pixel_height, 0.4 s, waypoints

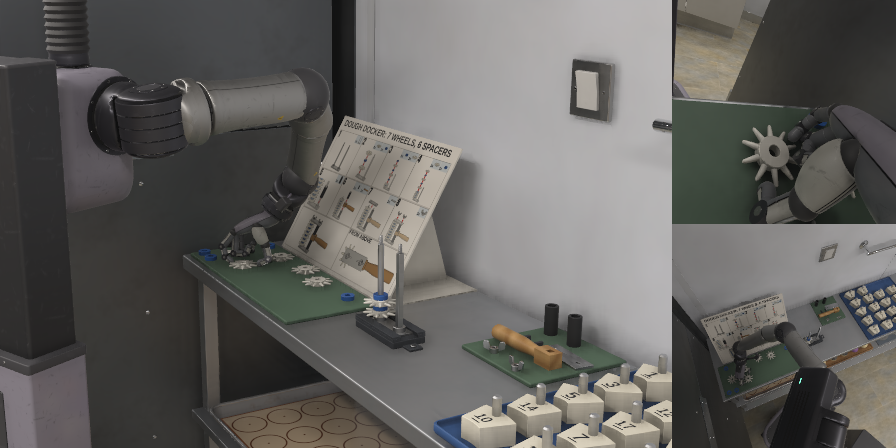R -177 586 1878, -6 96 -27, -96 1 28, 31, tips 12 9 91, 13 69 91, 5 37 62, -8 34 56. Base. Camera 593, 0 26 97, 100 0 0

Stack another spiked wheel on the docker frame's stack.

R244266006500500500489t501508499i501491500m500500500r500500500 B500500500
